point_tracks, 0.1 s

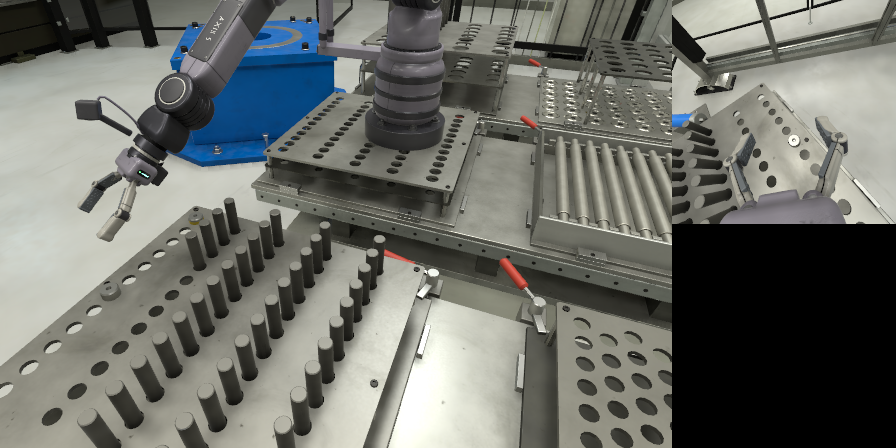R -324 -6 542, -59 80 -5, -67 -45 59, 75. Camera 546, -1 -79 -61
0: (149.2, 147.6, 0.548)
1: (106.0, 235.2, 0.514)
2: (84.0, 203.7, 0.571)

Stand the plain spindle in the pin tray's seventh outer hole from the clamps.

done
